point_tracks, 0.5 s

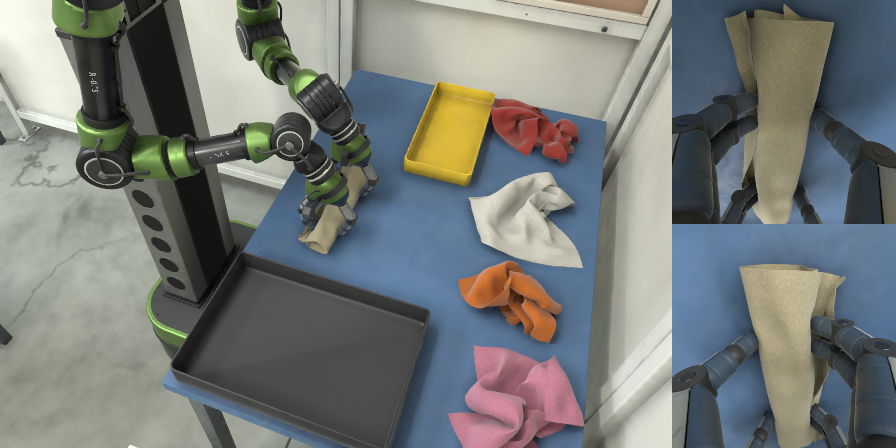R -17 3 1155, 0 65 76, -92 -30 26, 46, tips 0 -32 146, 12 31 147, -12 31 147. L 32 -84 1230, 0 65 76, 92 30 -26, 47, tips 0 33 146, 12 -31 147, -12 -31 147. Base. Camera 892, 0 -66 -75
0: (326.1, 185.0, 1.064)
1: (341.1, 229.0, 1.146)
2: (313.0, 219.9, 1.163)
3: (0.000, -0.032, 0.146)
4: (0.012, 0.031, 0.147)
5: (-0.012, 0.031, 0.147)
10: (350.1, 146.3, 1.139)
11: (362.5, 190.4, 1.222)
12: (335.6, 182.2, 1.239)
13: (0.000, 0.033, 0.146)
14: (0.012, -0.031, 0.147)
15: (-0.012, -0.031, 0.147)
base: (0.000, 0.000, 0.000)

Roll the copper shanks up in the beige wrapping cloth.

0: (326.0, 185.0, 1.064)
1: (337.8, 228.0, 1.148)
2: (316.2, 221.0, 1.162)
3: (0.000, -0.033, 0.145)
4: (0.012, 0.023, 0.146)
5: (-0.012, 0.023, 0.146)
10: (350.0, 146.4, 1.140)
11: (359.4, 189.5, 1.224)
12: (338.4, 183.1, 1.237)
13: (0.000, 0.033, 0.145)
14: (0.012, -0.025, 0.146)
15: (-0.012, -0.023, 0.146)
